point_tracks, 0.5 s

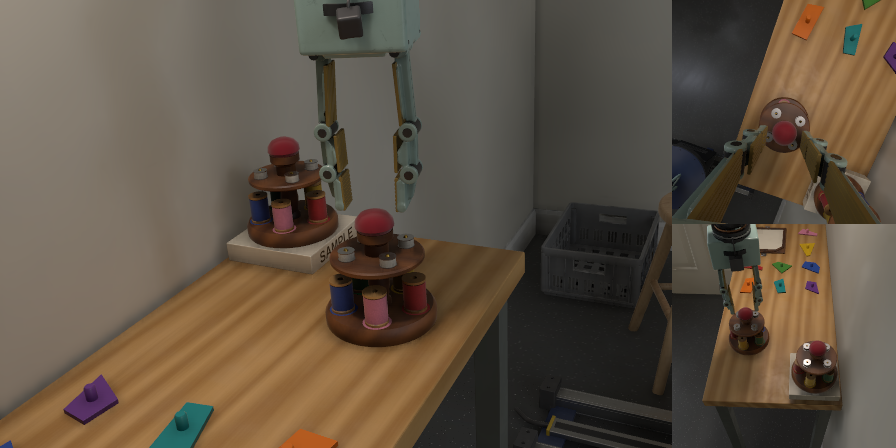R 42 -43 880, 9 91 39, -96 -3 29, 60. Camera 487, -9 -91 -39
0: (363.4, 85.3, 0.833)
1: (404.6, 186.8, 0.869)
2: (338.7, 185.7, 0.892)

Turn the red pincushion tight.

0: (395.1, 18.2, 0.822)
1: (436.0, 123.7, 0.857)
2: (368.4, 124.5, 0.881)
